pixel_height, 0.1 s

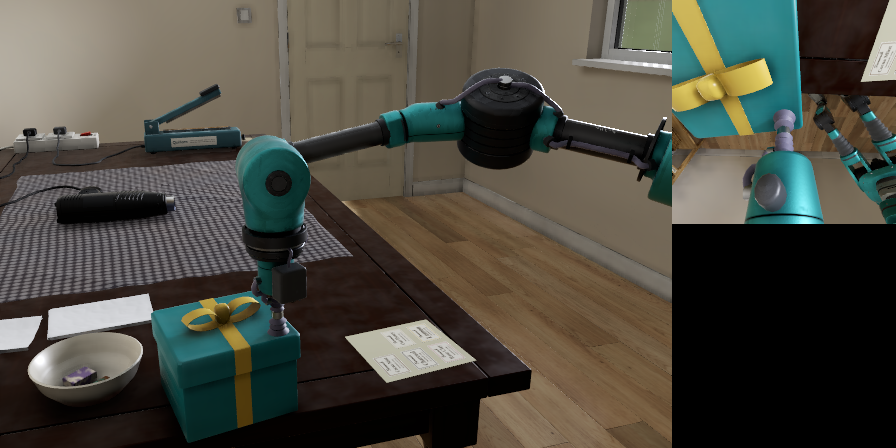R -68 342 641, -1 100 1, 84 0 54, 0. Camera 441, 0 32 95, 100 1 0

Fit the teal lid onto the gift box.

R277333096500500499500
